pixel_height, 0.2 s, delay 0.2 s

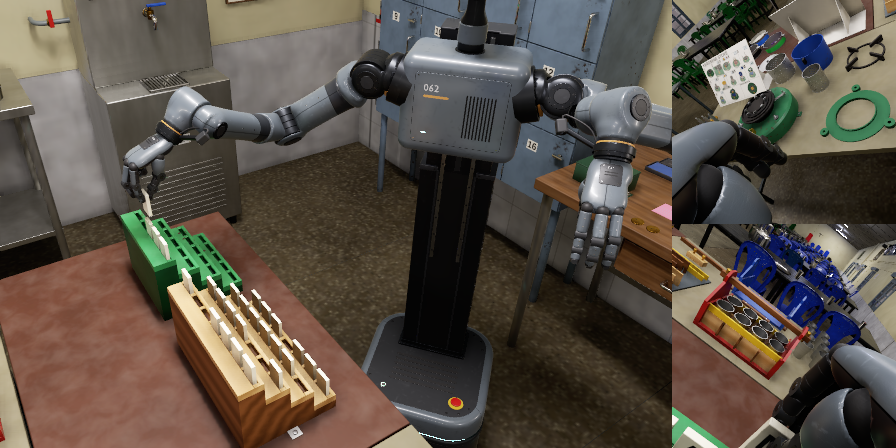R -420 687 1128, -13 98 -13, -81 -18 -56, 2, tips 16 37 123, 24 55 125, 6 55 124, -14 43 57. L 429 574 818, 0 100 0, 32 0 95, 96, tips 17 13 122, 29 -106 123, 6 -107 125, -18 -107 121. Camera 954, 1 56 83, 100 -1 0

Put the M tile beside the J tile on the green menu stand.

R140200230501500499498t506536481i498479490m500485491r500500500 L582237380500500500500
